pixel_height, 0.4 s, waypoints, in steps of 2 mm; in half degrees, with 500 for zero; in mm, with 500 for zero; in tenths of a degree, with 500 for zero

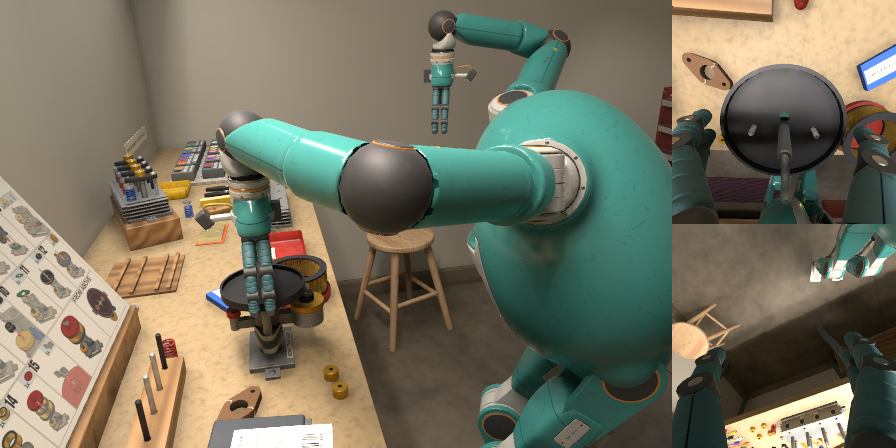R 257 293 1403, 0 100 0, -26 0 -96, 126, tips 0 -75 146, 12 74 147, -12 74 147. L -143 393 759, -1 100 1, -15 -2 99, 126, tips 0 85 140, 12 -83 141, -12 -83 141. Base. Camera 1374, -2 37 93, 100 6 0

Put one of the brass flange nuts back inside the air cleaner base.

R441121541 L258265504t500500500i500500500m500499500 B500500500
